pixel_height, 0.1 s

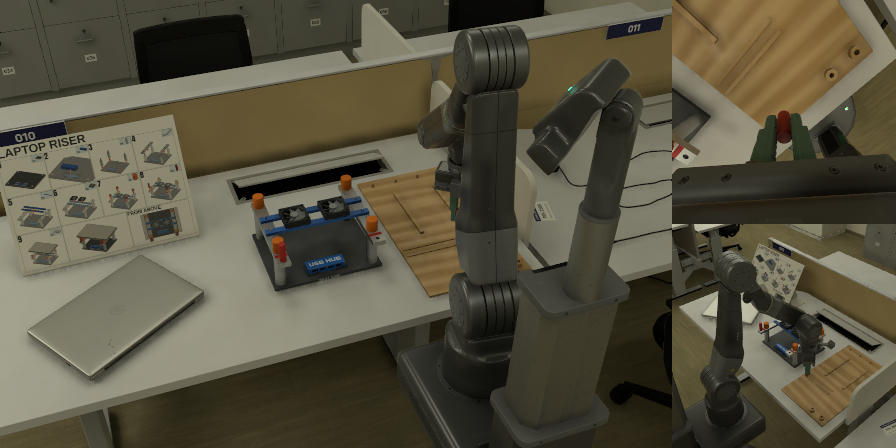R 252 1054 1401, 1 100 0, 93 -1 -37, 15. Base. Camera 1213, -1 61 79, 100 2 0

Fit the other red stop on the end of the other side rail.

R429215160500490501494 B500500500
